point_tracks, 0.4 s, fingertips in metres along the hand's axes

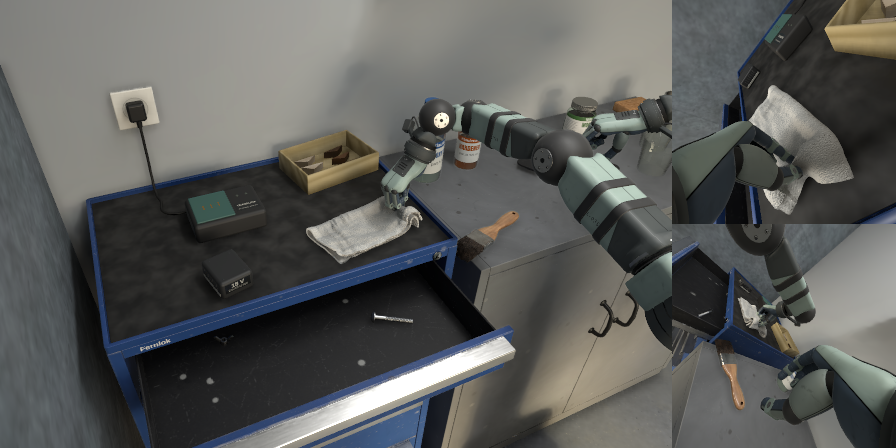R 504 -133 1052, -31 70 64, -92 -39 -1, 18, tips 13 18 104, 13 61 106, 5 37 63, -8 34 55. L 128 -39 1107, 11 75 65, 82 -44 37, 0, tips 12 -28 105, 14 -44 106, 5 -37 60, -8 -34 53. Camera 806, 0 -79 -61
0: (626.9, 105.8, 0.976)
1: (595.9, 160.4, 1.053)
2: (578.4, 152.9, 1.052)
3 thumb: (0.013, 0.018, 0.104)
4 index: (0.013, 0.061, 0.106)
5 middle: (0.005, 0.037, 0.063)
6 ring: (-0.008, 0.034, 0.055)
10: (393.8, 157.2, 1.028)
11: (399.4, 202.5, 1.111)
12: (392.0, 206.6, 1.103)
13 thumb: (0.012, -0.028, 0.105)
14 index: (0.014, -0.044, 0.106)
15 middle: (0.005, -0.037, 0.060)
16 ring: (-0.008, -0.034, 0.053)

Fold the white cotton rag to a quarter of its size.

0: (627.4, 105.9, 0.975)
1: (596.3, 160.5, 1.052)
2: (578.8, 152.9, 1.051)
4 index: (0.013, 0.061, 0.105)
5 middle: (0.005, 0.037, 0.062)
6 ring: (-0.008, 0.034, 0.056)
10: (369.9, 156.8, 0.986)
11: (388.1, 195.9, 1.075)
12: (380.8, 201.7, 1.071)
13 thumb: (0.016, -0.062, 0.088)
14 index: (0.020, -0.013, 0.087)
15 middle: (0.005, -0.037, 0.056)
16 ring: (-0.008, -0.034, 0.050)
